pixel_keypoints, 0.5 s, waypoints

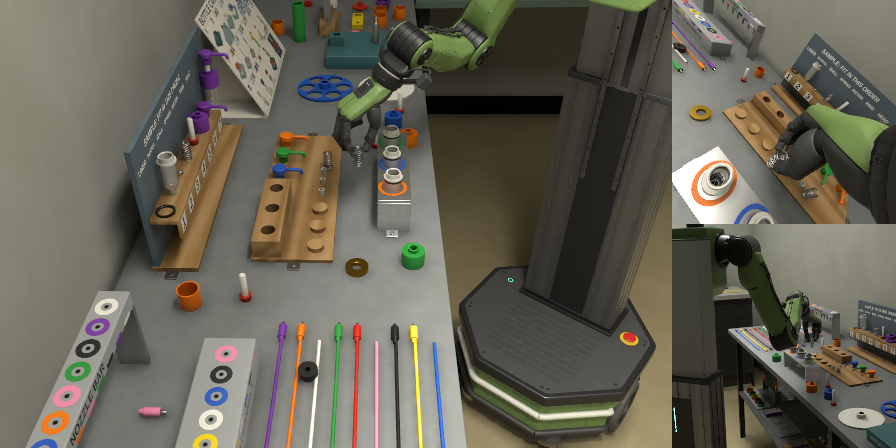R 47 -154 1336, 2 78 62, -96 19 -21, 13, tips 15 34 125, 24 61 125, 7 62 125, -10 42 56. Base. Camera 857, -3 -78 -62

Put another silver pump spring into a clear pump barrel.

R556272513560351511550354513t502509498i499494498m500496498r500500500 B500500500
